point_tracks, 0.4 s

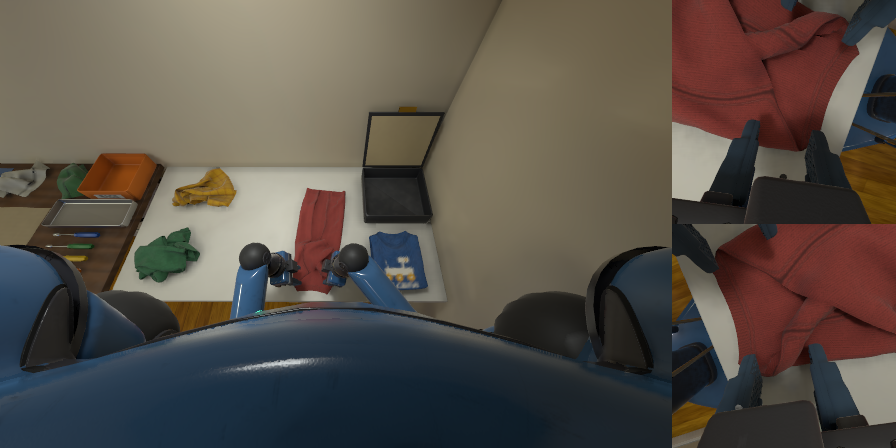R -23 172 755, -30 39 87, 18 -87 45, 42. L -135 173 755, 30 40 86, 13 88 -45, 41. Base. Head 0 63. Camera 811, 0 -45 -89
0: (339.4, 266.3, 0.650)
1: (326.3, 283.2, 0.741)
2: (329.8, 265.3, 0.768)
10: (276.1, 266.1, 0.651)
11: (295.5, 283.5, 0.741)
12: (294.6, 265.7, 0.769)
base: (0.000, 0.000, 0.000)
head: (0.003, 1.098)

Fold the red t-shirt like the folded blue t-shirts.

0: (338.4, 268.1, 0.667)
1: (325.7, 284.4, 0.757)
2: (329.2, 266.8, 0.785)
10: (278.1, 268.1, 0.666)
11: (296.9, 284.8, 0.756)
12: (295.9, 267.3, 0.784)
